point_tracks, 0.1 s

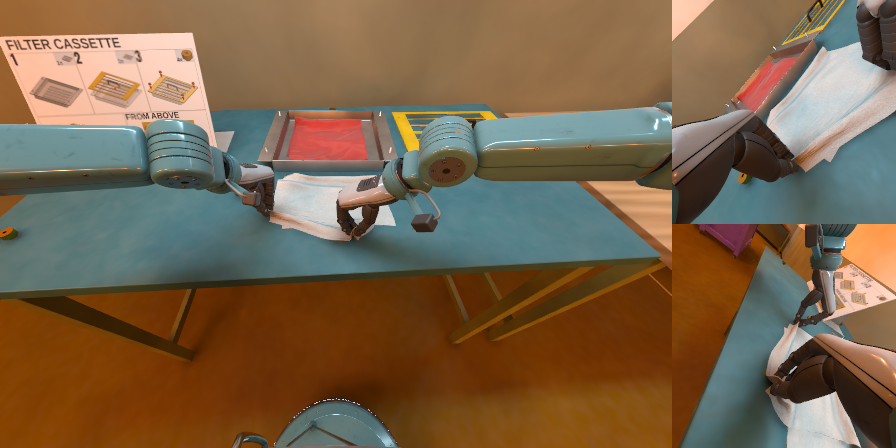R 39 11 457, -1 64 77, -92 -30 24, 0, tips 16 40 125, 21 57 126, 3 49 127. L -151 -35 496, 0 64 77, -28 74 -61, 0, tips 15 -38 125, 18 -51 126, 5 -43 122. Base. Head 0 50. Camera 379, 0 -64 -77
0: (359.3, 182.9, 0.364)
1: (358.7, 230.1, 0.454)
2: (349.4, 227.2, 0.459)
3: (0.016, 0.040, 0.125)
4: (0.021, 0.057, 0.126)
5: (0.003, 0.049, 0.127)
10: (250.8, 161.1, 0.403)
11: (264.6, 210.6, 0.489)
12: (268.8, 204.3, 0.502)
13: (0.015, -0.038, 0.125)
14: (0.018, -0.051, 0.126)
15: (0.005, -0.043, 0.122)
base: (0.000, 0.000, 0.000)
head: (0.000, 0.872)

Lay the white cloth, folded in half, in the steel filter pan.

0: (361.8, 171.2, 0.355)
1: (360.1, 221.8, 0.445)
2: (350.6, 218.8, 0.450)
3: (0.017, 0.061, 0.116)
4: (0.020, 0.044, 0.120)
5: (0.005, 0.040, 0.122)
10: (250.3, 150.6, 0.393)
11: (264.5, 202.7, 0.480)
12: (268.9, 196.5, 0.492)
13: (0.018, -0.058, 0.117)
14: (0.020, -0.035, 0.119)
head: (-0.002, 0.872)
